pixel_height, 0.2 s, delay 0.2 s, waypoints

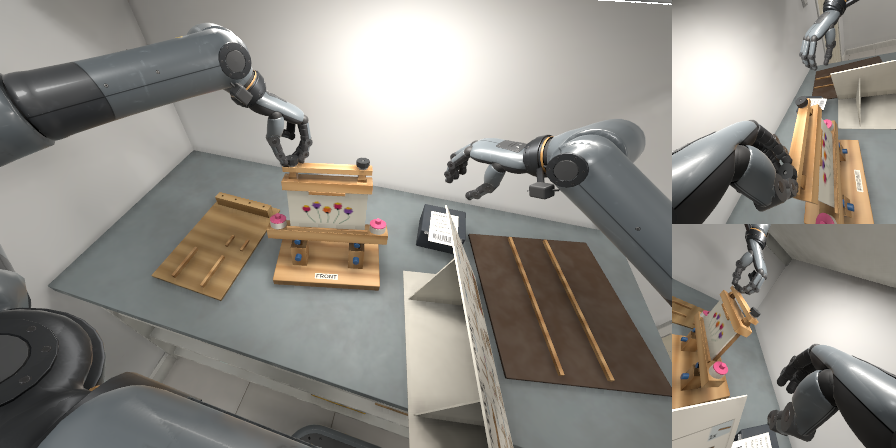R 259 387 443, -16 97 21, -57 -26 78, 34, tips 17 22 123, 26 72 125, 6 73 125, -15 72 121. L -94 358 497, -1 98 -17, -83 -11 -54, 17, tips 18 -30 123, 25 -66 125, 6 -62 124, -14 -42 56. Base. Head 17 49. Camera 685, 0 75 66, 100 0 0

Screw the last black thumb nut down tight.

R462184297500500500501t500499500i501501500m500500500r500500500 L290156327499509498486t499474490i499517494m500511495r500500500 B500500500
